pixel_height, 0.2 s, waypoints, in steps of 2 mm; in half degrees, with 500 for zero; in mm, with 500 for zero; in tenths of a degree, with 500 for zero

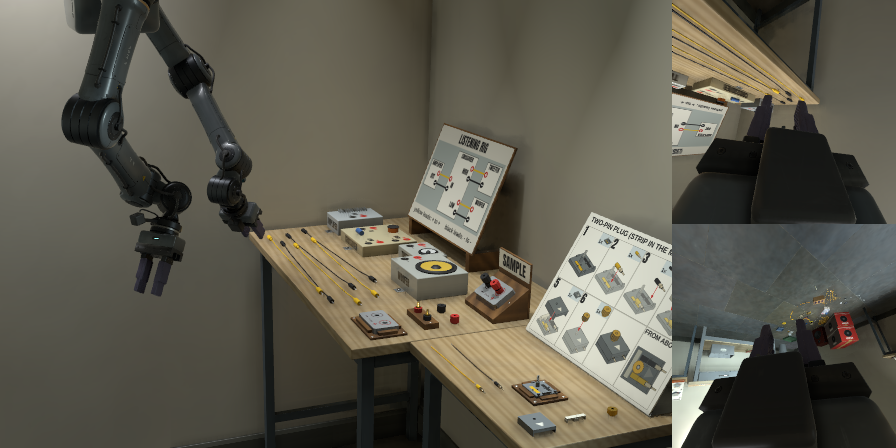R -409 646 1747, -22 85 -48, 91 0 -41, 34. L -220 645 2181, 27 71 66, -93 0 38, 34. Base. Camera 1580, 0 27 96, 100 0 0

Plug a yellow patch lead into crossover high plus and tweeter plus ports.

R149287467 L253230468500500500500 B530488534
